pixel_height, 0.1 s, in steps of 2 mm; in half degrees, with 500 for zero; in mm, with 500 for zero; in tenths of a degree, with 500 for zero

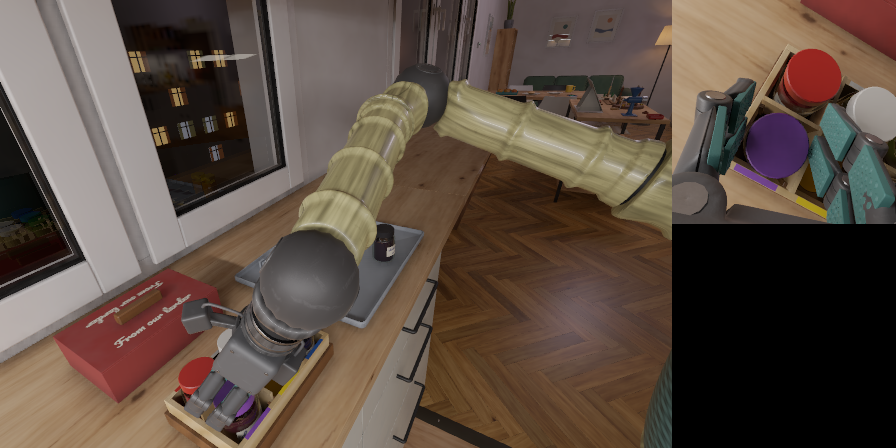R -157 363 267, -55 82 16, 27 -1 96, 56. Base. Camera 1363, -2 46 89, 100 4 0

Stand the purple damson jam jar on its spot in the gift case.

R223385500500500500503 B500500500
